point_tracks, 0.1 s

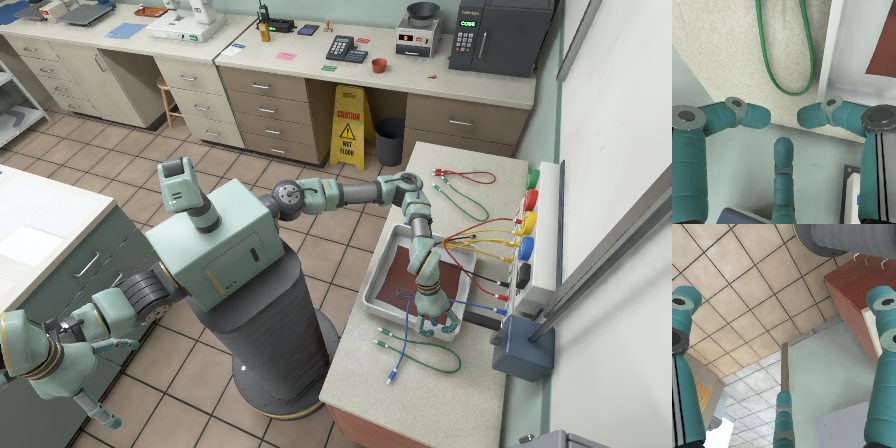R -449 309 682, 8 60 79, 99 -14 0, 142, tips 0 -82 147, 71 41 147, -71 41 147. L 289 304 1014, 26 87 43, -1 -44 90, 26, tips 0 21 133, 18 -11 133, -18 -11 132. Base. Camera 1132, -8 -60 -79
0: (58.1, 365.5, 0.587)
1: (60.1, 389.4, 0.682)
2: (143.7, 377.4, 0.683)
3: (0.000, -0.082, 0.147)
4: (0.071, 0.041, 0.147)
5: (-0.071, 0.041, 0.147)
10: (429.8, 296.8, 0.963)
11: (433.9, 323.8, 1.035)
12: (438.1, 335.2, 0.993)
13: (0.000, 0.021, 0.133)
14: (0.018, -0.011, 0.133)
15: (-0.018, -0.011, 0.132)
base: (0.000, 0.000, 0.000)

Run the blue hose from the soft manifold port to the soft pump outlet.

10: (425.2, 302.8, 0.956)
11: (421.7, 331.3, 1.027)
12: (432.5, 341.0, 0.989)
15: (-0.019, -0.010, 0.132)
